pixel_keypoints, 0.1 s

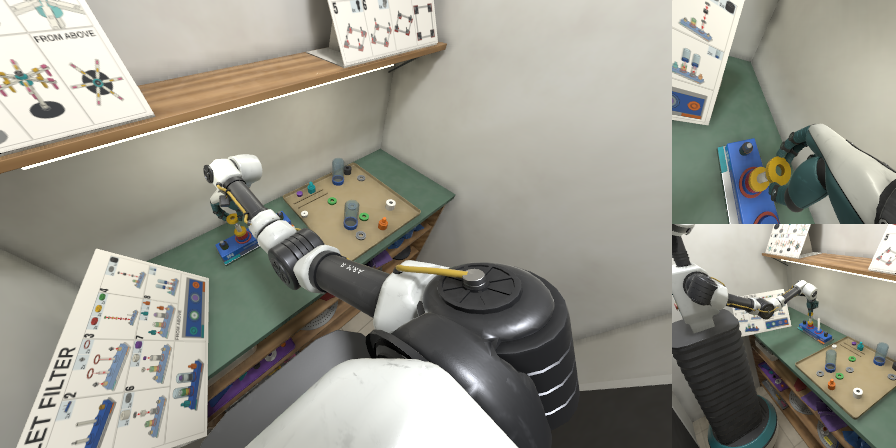R -349 -25 753, 0 64 77, -99 -13 11, 34, tips 15 21 124, 24 70 126, 7 70 125, -10 42 60, -22 40 55. Base. Head -38 50. Camera 720, 0 -64 -77

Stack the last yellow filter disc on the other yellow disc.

R382448501401489502390487500t501507499i499498499m500496499r500500500l500500500 B500500500
